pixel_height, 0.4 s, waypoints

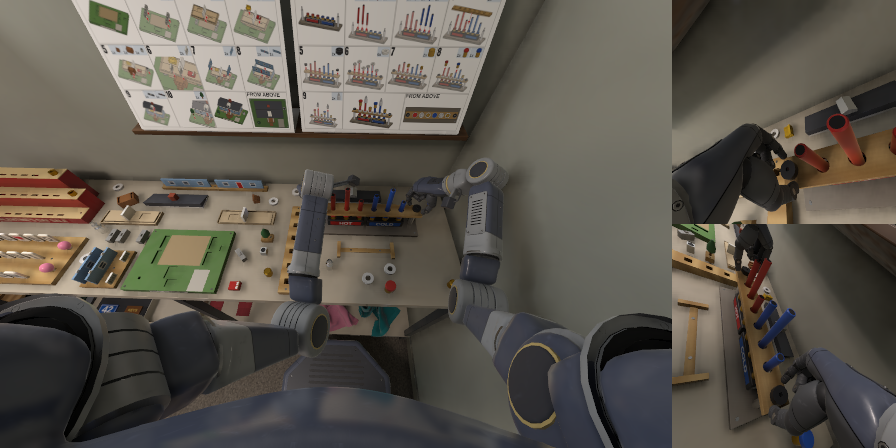R 268 588 463, 0 100 0, -72 0 70, 22, tips 15 21 124, 15 72 125, 6 44 74, -10 40 66, -21 39 59. L -62 587 472, 0 100 0, 28 0 -96, 22, tips 15 -22 124, 15 -73 125, 6 -43 74, -10 -40 66, -22 -39 60. Base. Camera 700, 0 83 56, 100 0 0

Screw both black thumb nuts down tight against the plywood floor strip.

R416206111500496500501t501500500i501500500m500500500r500500499l500500500 L317204112500500500499t500500500i500500500m500499500r500500500l500500499 B500500500
